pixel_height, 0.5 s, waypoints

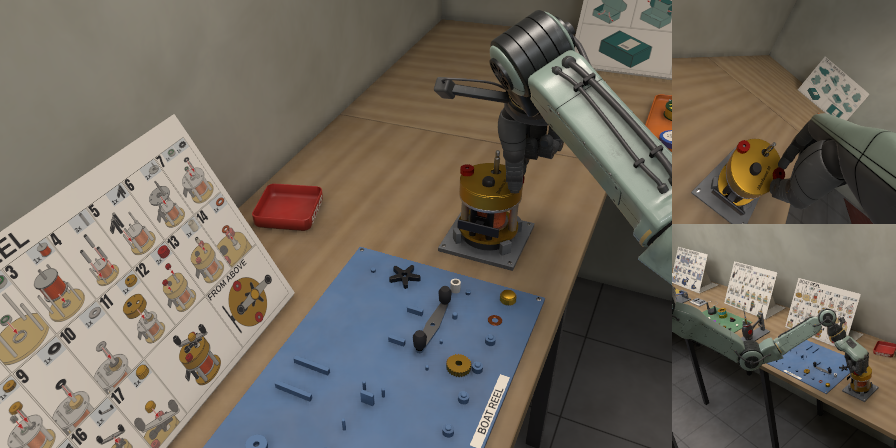R 220 510 782, 0 100 2, 42 -2 91, 8, tips 20 36 149, 21 73 149, 8 52 90, -13 48 80. Base. Camera 635, -5 60 80, 100 8 0

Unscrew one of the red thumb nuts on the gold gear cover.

R518171124500500500496t500506500i499502501m500500500r500500500 B500500500
